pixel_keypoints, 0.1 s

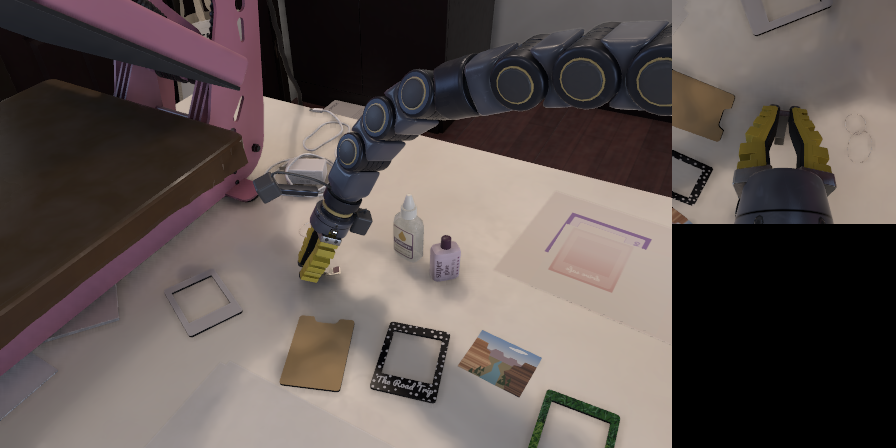R -33 50 745, -38 75 54, -12 -62 78, 6. Camera 536, -7 -77 -63

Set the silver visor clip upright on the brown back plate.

R509450468473570473472554468
